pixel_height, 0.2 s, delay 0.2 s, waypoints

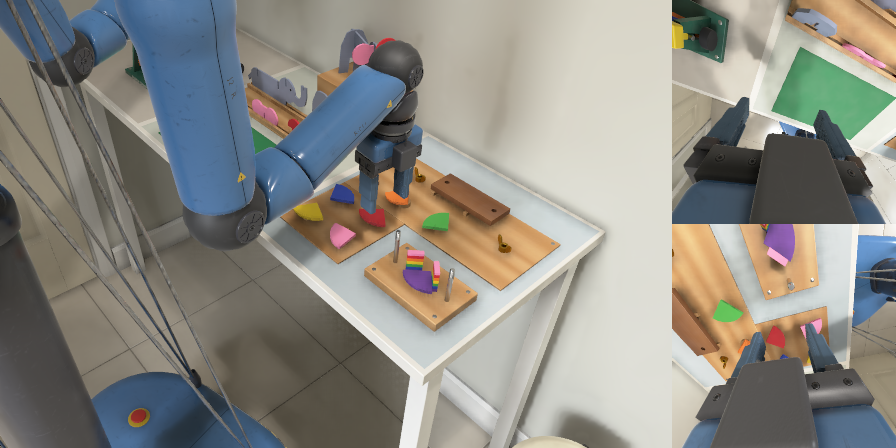R 88 604 785, 0 100 -1, -80 0 -59, 59. L -310 569 1199, 0 100 0, 81 0 -59, 94. Base. Camera 709, 1 65 76, 100 -1 0

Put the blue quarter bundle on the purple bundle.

R351180068501505500500 L184059140 B500500500
